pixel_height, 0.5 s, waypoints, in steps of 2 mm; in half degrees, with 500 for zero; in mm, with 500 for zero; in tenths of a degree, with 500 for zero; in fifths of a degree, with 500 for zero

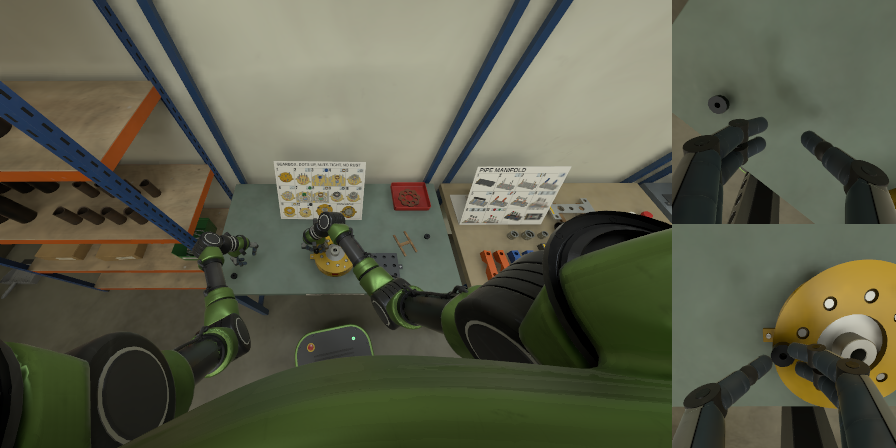R -85 909 392, 0 100 0, 100 0 9, 19, tips 0 -21 144, 12 13 146, -12 18 147. L -381 922 359, 1 100 0, 73 0 68, 35, tips 0 26 145, 12 -25 147, -12 -26 147. Base. Head -11 60. Camera 1827, 0 87 50, 100 0 0

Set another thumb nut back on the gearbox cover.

R315246470500500500515t500495501i500512501m500507500 L230272435500473501499t500500500i500500500m500500500 B500500500
